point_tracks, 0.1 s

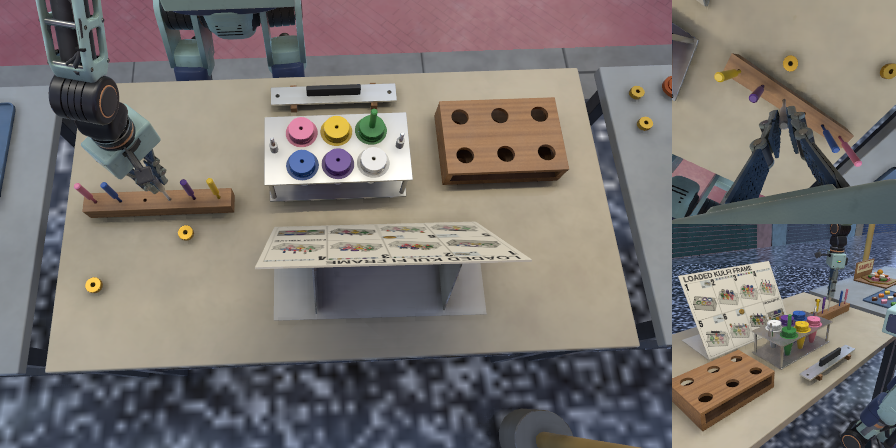R -340 -82 963, 0 32 95, -62 74 -25, 11. Base. Camera 1022, 1 -32 -95
0: (128.9, 150.1, 0.849)
1: (159.1, 173.2, 0.967)
2: (147.2, 185.3, 0.959)
base: (0.000, 0.000, 0.000)

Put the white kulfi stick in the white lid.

0: (122.3, 142.2, 0.823)
1: (153.3, 167.9, 0.940)
2: (142.9, 178.4, 0.933)
